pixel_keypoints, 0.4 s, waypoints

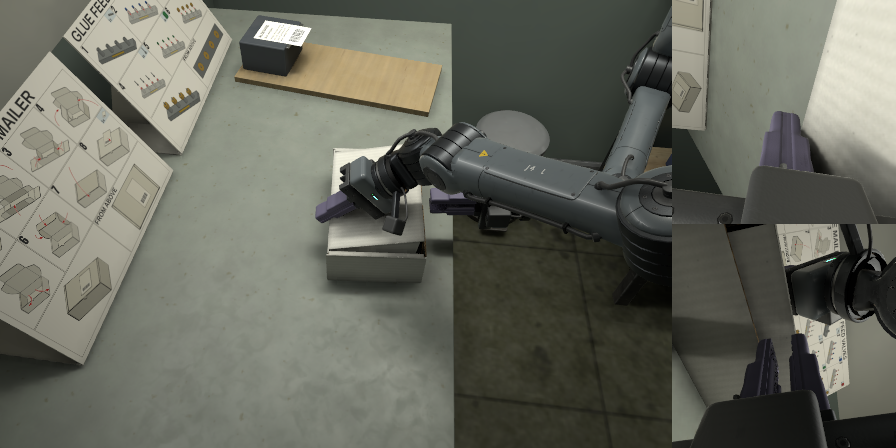R 171 -39 923, -100 0 7, -6 -63 -77, 14. L -20 -20 928, -76 39 52, 64 50 58, 0. Base. Camera 791, 0 -63 -78

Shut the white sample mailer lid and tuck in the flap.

R687406510615421513616397509 L558455524492484498488474495 B500500500
